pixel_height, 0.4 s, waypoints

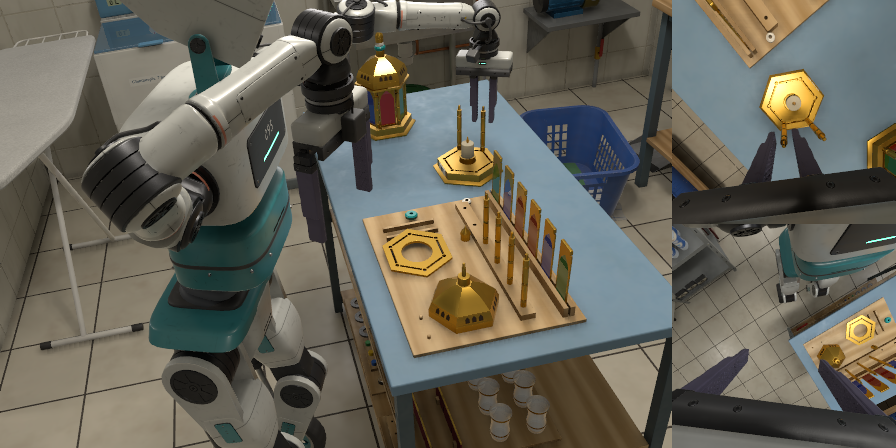R -53 580 855, 0 100 0, 50 0 87, 128. L 283 852 1606, 0 100 -1, -94 0 34, 29. Base. Camera 982, -6 58 81, 99 10 0

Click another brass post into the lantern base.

R341206402 L482103169
